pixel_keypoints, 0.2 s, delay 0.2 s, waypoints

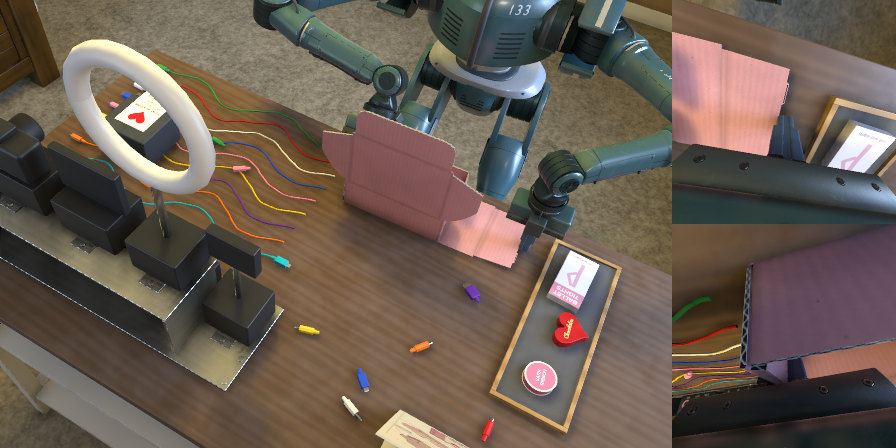R 42 -100 1319, -32 89 32, 89 40 -23, 9. L 377 39 1250, -6 62 78, 89 39 -25, 0. Base. Camera 1007, 6 -61 -79

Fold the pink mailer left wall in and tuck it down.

R538352505514429505523435506 L703450482690514483677506485 B499500500
